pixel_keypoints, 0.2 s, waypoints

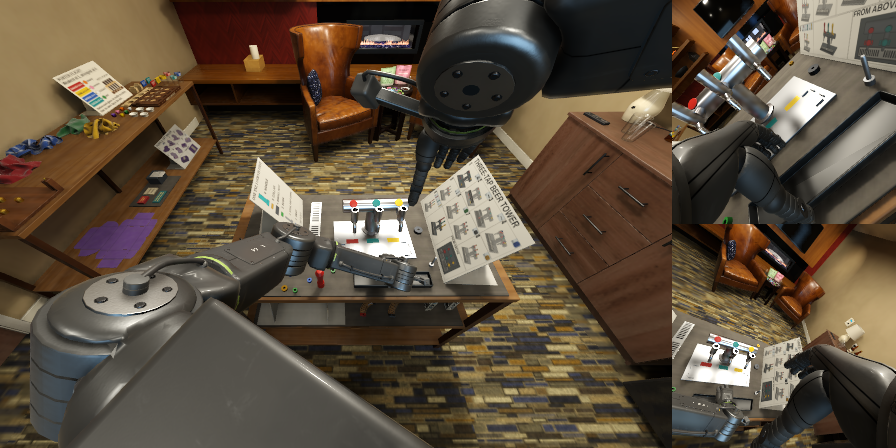R 127 -67 322, 0 64 77, 49 -67 56, 81, tips 13 -10 103, 18 89 104, 3 90 105, -11 90 102, -24 88 86. L 179 169 772, 0 64 77, 0 77 -64, 74, tips 13 4 104, 18 -83 105, 3 -83 105, -10 -83 102, -24 -83 88. Base. Camera 775, 0 -64 -77

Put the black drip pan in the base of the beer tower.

R621291501 L557545505552594500548553508t500501500i500500499r500500500 B500500500
